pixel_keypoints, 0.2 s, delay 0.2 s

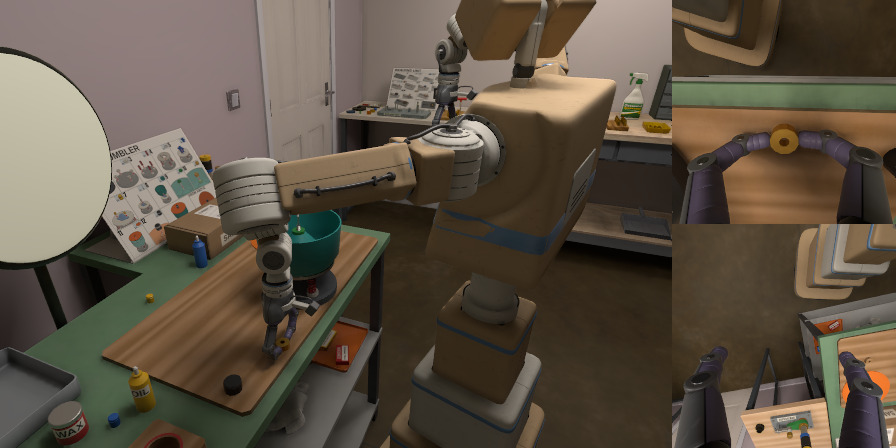R 328 -274 1301, 1 90 44, -62 36 -70, 126, tips 0 -74 146, 0 74 147. L -112 261 903, 1 89 45, -35 42 -84, 26, tips 0 22 130, 0 -21 131. Base. Camera 1495, -1 -90 -45

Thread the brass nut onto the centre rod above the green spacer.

R609305500 L442610499444686506449672491t500495497i500510495 B500500500
